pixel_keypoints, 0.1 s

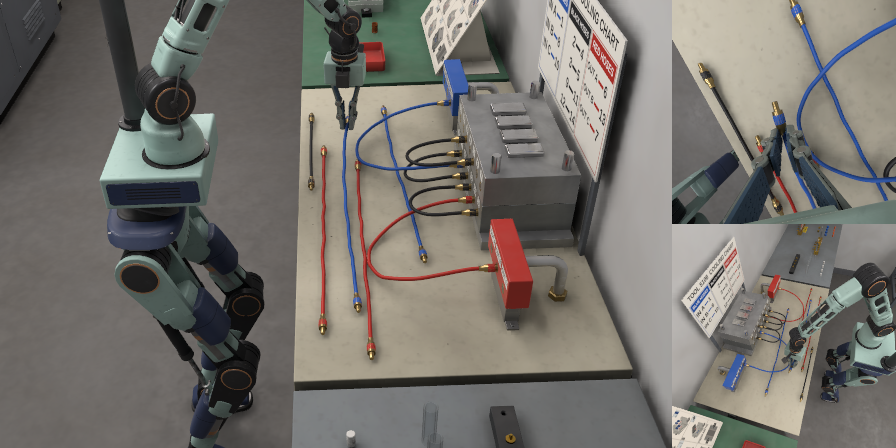R 28 -263 1986, 4 74 67, 99 7 -14, 9. Base. Camera 1095, -3 -79 -61

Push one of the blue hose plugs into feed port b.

R522269505518329506526331505 B500500500
